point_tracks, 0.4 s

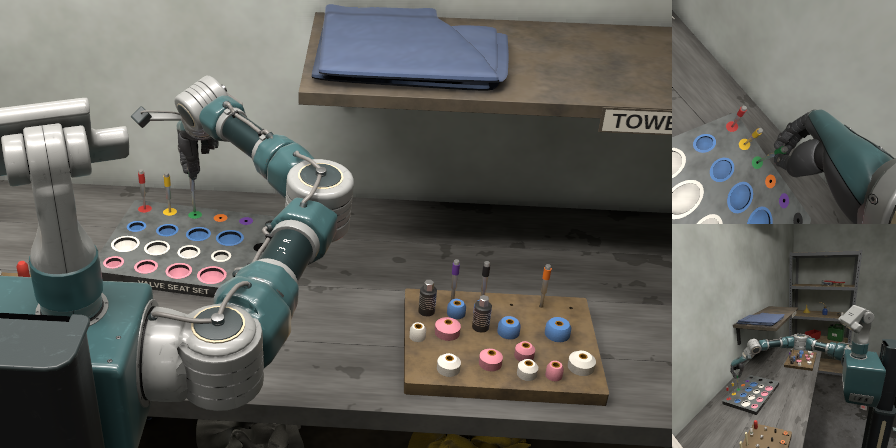R -266 -101 1801, -4 81 59, -24 -58 78, 3, tips 15 38 125, 24 57 126, 6 54 125, -10 41 59, -22 41 53. Base. Camera 1058, 2 -83 -56
0: (187.5, 111.7, 1.730)
1: (191.7, 171.8, 1.793)
2: (190.2, 165.2, 1.810)
3: (0.015, 0.038, 0.125)
4: (0.024, 0.057, 0.126)
5: (0.006, 0.054, 0.125)
6: (-0.010, 0.041, 0.059)
7: (-0.022, 0.041, 0.053)
base: (0.000, 0.000, 0.000)

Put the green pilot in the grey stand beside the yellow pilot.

0: (187.8, 115.2, 1.734)
1: (191.9, 174.8, 1.797)
2: (190.6, 168.9, 1.813)
3: (0.016, 0.045, 0.122)
4: (0.023, 0.053, 0.124)
5: (0.006, 0.052, 0.124)
6: (-0.011, 0.042, 0.059)
7: (-0.021, 0.041, 0.053)
